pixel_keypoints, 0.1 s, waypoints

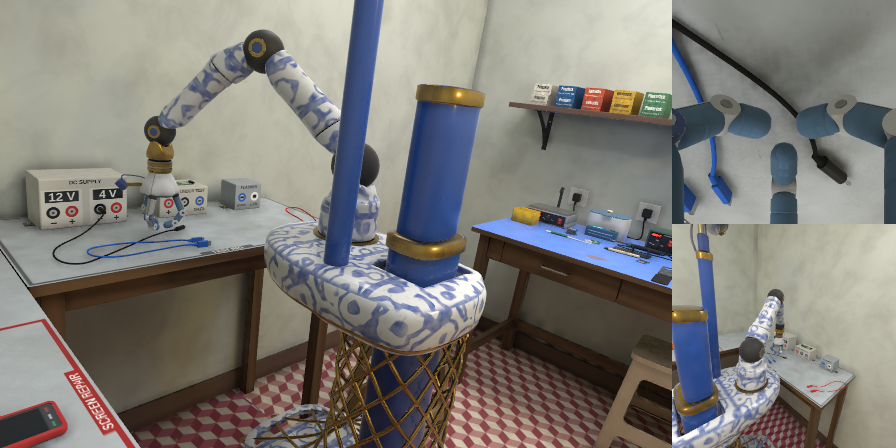R -463 10 1224, -11 96 26, 10 -25 96, 19, tips 0 -18 132, 15 9 132, -15 9 133. Base. Camera 417, 12 -96 -27

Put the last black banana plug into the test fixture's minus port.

R327437504322507501330500507t500500500i499500500m499500500 B501500500
